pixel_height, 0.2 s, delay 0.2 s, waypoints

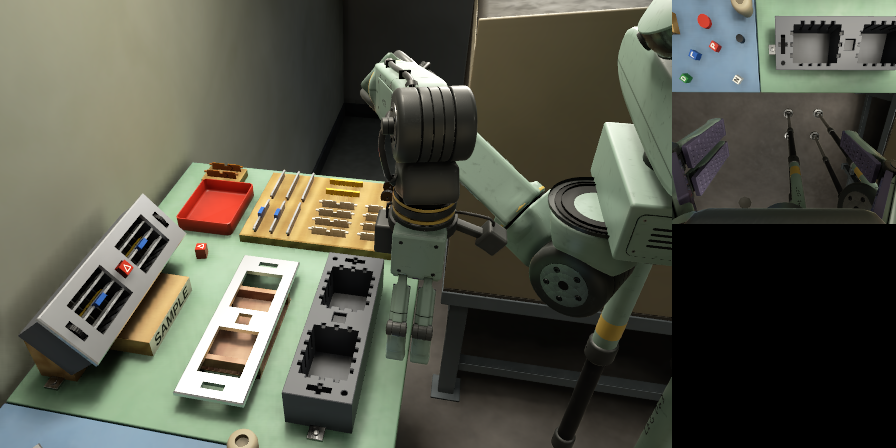R 82 493 471, 0 100 0, 21 0 98, 120. Base. Camera 706, -1 61 80, 100 2 0

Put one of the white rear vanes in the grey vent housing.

R418260212500500500500 B500500500
